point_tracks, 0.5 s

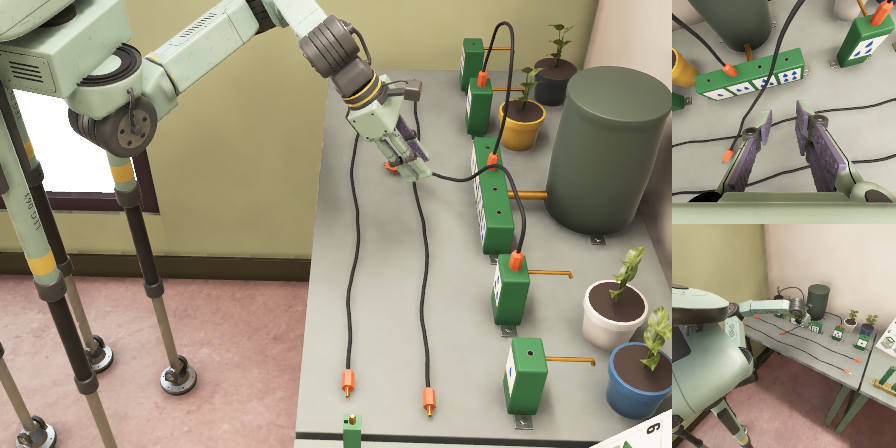R 131 -101 1236, 58 64 51, -25 74 -63, 30. Base. Camera 905, -1 -74 -67
0: (375.3, 107.5, 1.175)
1: (419.0, 150.0, 1.252)
2: (413.2, 171.4, 1.221)
base: (0.000, 0.000, 0.000)

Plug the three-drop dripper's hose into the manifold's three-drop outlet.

0: (391.5, 81.6, 1.256)
1: (410.9, 132.8, 1.346)
2: (399.7, 149.8, 1.315)
